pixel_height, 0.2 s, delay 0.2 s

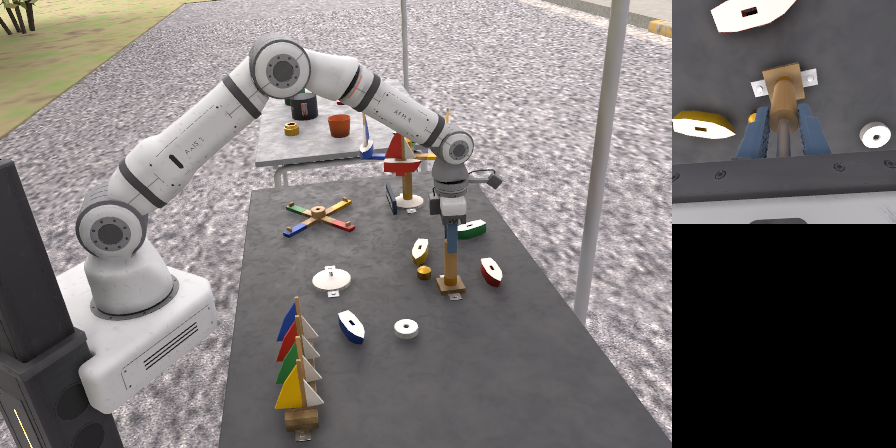R 192 623 1083, 0 100 1, -5 1 -100, 27. Base. Camera 737, -4 46 89, 100 9 0

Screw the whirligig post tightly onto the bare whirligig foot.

R450238126500500500473 B500500500
